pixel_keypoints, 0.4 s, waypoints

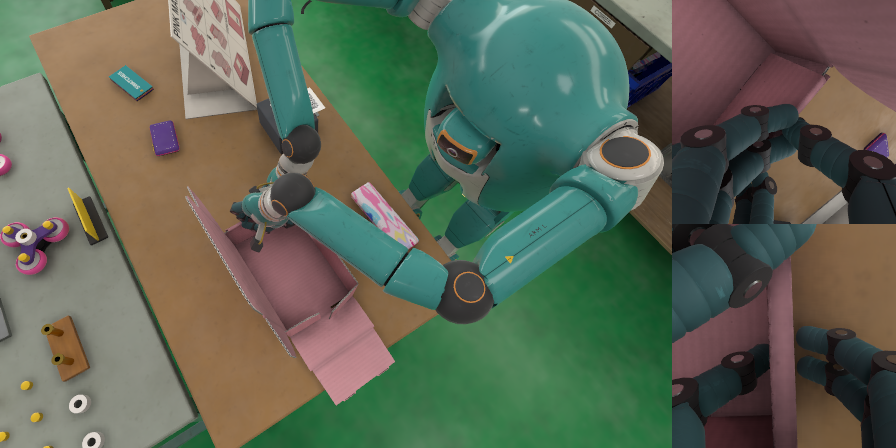R -143 -16 934, -34 57 75, -57 -76 31, 13, tips 0 -14 142, 12 16 145, -12 16 145. L -184 -9 858, -49 16 86, -83 -39 -40, 0, tips 0 8 146, 12 1 143, -12 2 144. Base. Camera 1678, 5 -41 -91

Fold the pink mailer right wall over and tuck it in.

R449439501439495502433482500t500500500i500500500m500499500 L433490524409498521417504522t500491497i500499502m500499502 B500500500
